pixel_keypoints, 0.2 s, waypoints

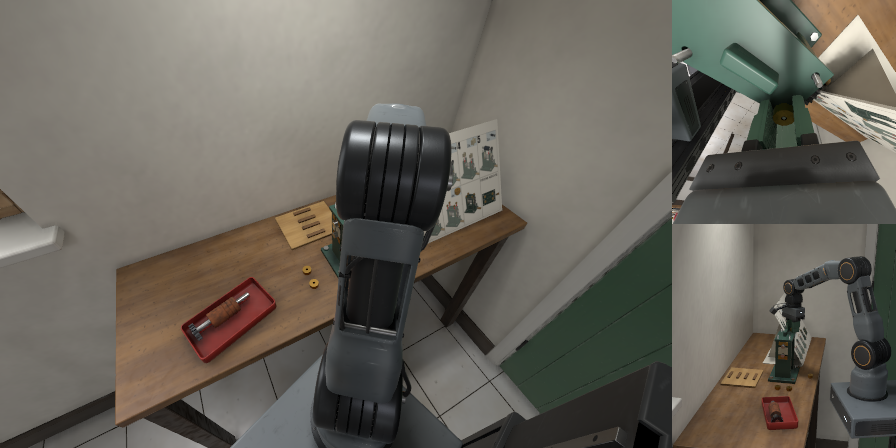R 112 -54 717, 0 70 71, 25 -69 68, 23. Base. Head -45 46. Camera 1443, 0 -70 -72

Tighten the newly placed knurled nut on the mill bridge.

R549404499542469513546463486 B500500500
